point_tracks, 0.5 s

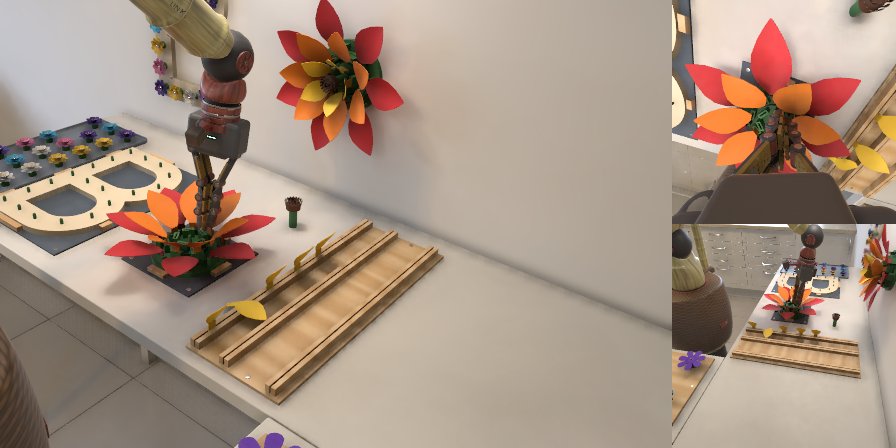R -221 -14 1122, -19 90 40, 95 27 -16, 0. Base. Camera 647, 6 -86 -51
0: (215.2, 149.7, 1.073)
1: (202.2, 213.3, 1.123)
2: (212.7, 216.4, 1.120)
base: (0.000, 0.000, 0.000)

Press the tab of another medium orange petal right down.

0: (213.1, 156.5, 1.077)
1: (200.2, 219.5, 1.127)
2: (211.0, 222.6, 1.124)
